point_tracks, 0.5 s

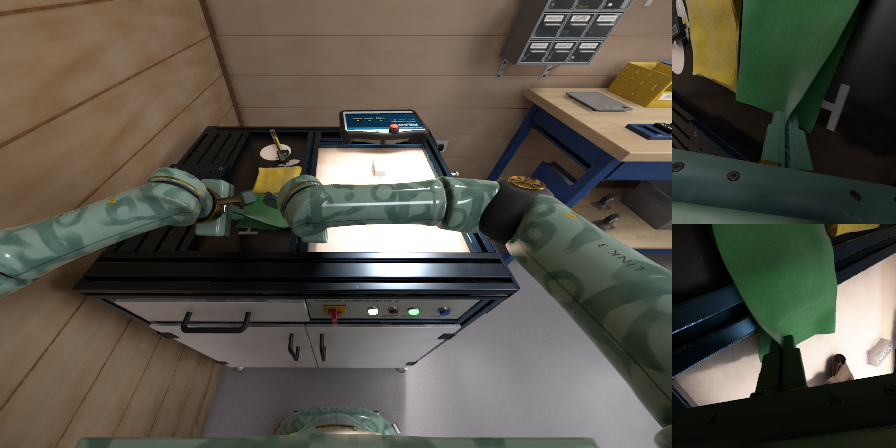R -35 -12 544, 4 7 100, 6 -100 7, 2. L -243 -24 556, 4 8 100, -6 100 -7, 2. Base. Head 0 49. Camera 1328, 0 -66 -75
0: (314.3, 212.4, 0.425)
1: (320.4, 222.7, 0.544)
2: (321.0, 213.8, 0.545)
10: (207.6, 205.9, 0.436)
11: (236.6, 217.7, 0.555)
12: (237.4, 208.9, 0.557)
base: (0.000, 0.000, 0.000)
head: (0.000, 0.850)

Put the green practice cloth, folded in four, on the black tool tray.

0: (315.7, 212.5, 0.430)
1: (321.3, 225.2, 0.548)
2: (322.2, 211.5, 0.550)
10: (210.5, 207.3, 0.443)
11: (238.3, 220.8, 0.561)
12: (239.5, 207.8, 0.564)
head: (0.002, 0.851)
